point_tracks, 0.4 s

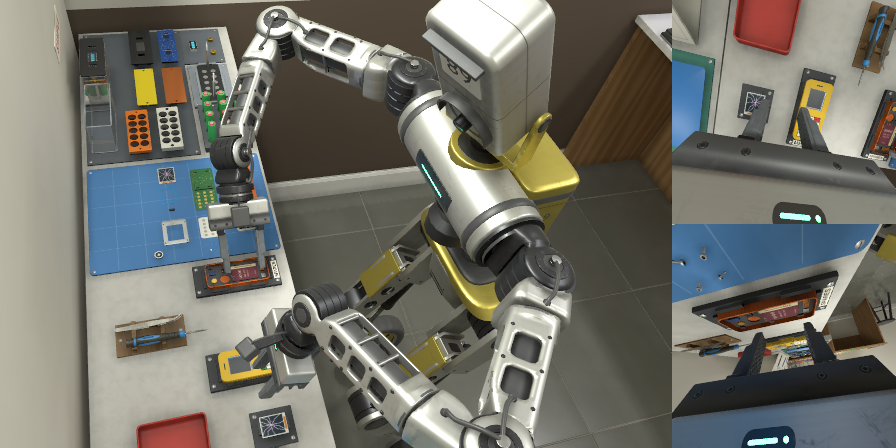R -173 75 1141, 10 98 16, 96 -13 25, 54. L -114 244 957, -44 62 65, -27 -78 56, 40. Base. Camera 1006, 12 -61 -78
0: (235.7, 200.2, 1.122)
1: (223.9, 265.8, 1.131)
2: (262.7, 259.9, 1.150)
10: (293.0, 339.2, 0.879)
11: (259.2, 359.3, 0.974)
12: (266.8, 394.2, 0.940)
base: (0.000, 0.000, 0.000)

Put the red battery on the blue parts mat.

0: (236.0, 201.8, 1.126)
1: (224.4, 267.2, 1.136)
2: (263.1, 261.2, 1.154)
10: (292.9, 339.3, 0.879)
11: (259.1, 359.4, 0.974)
12: (266.7, 394.4, 0.940)
